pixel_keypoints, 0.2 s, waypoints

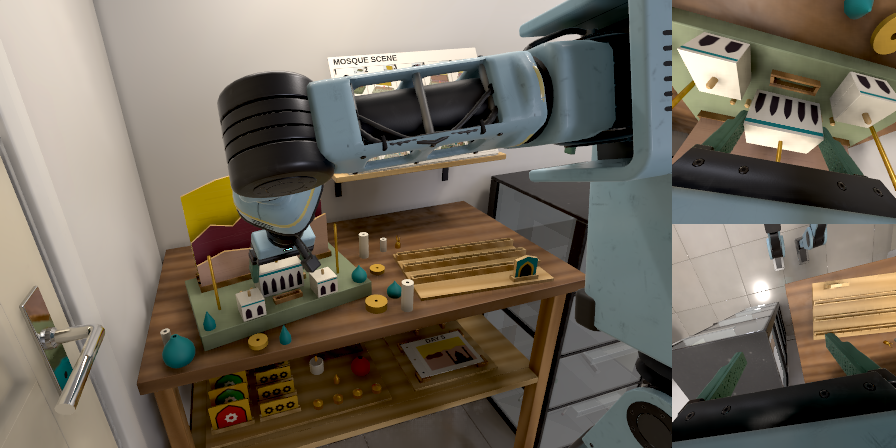R 555 -171 873, 5 91 41, -96 16 -23, 110. L -117 94 841, -18 62 77, -89 22 -39, 93. Base. Camera 513, -5 -91 -41

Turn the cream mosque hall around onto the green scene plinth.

R767294500 L447516500414579497471555503 B500500500
